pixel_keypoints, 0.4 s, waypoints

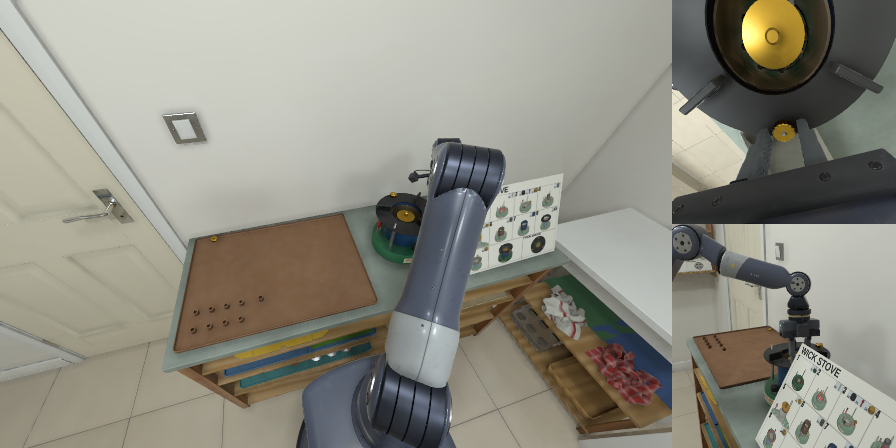R 347 -47 833, 16 71 69, -6 -69 72, 33. Base. Head -16 45. Camera 747, 0 -70 -71

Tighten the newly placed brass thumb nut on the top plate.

R603435501606482507591475494 B500500500
